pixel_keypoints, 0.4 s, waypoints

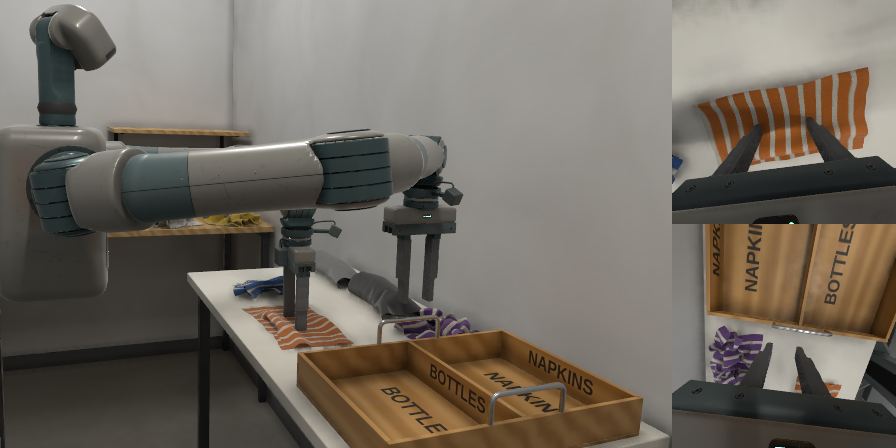R 148 132 1196, -4 99 16, -92 3 -40, 42. L -91 207 1413, -4 99 17, 34 17 -93, 83. Base. Camera 445, 4 -99 -16

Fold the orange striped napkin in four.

R582509500592602500563606500 L459563501465653500452632501 B500500500
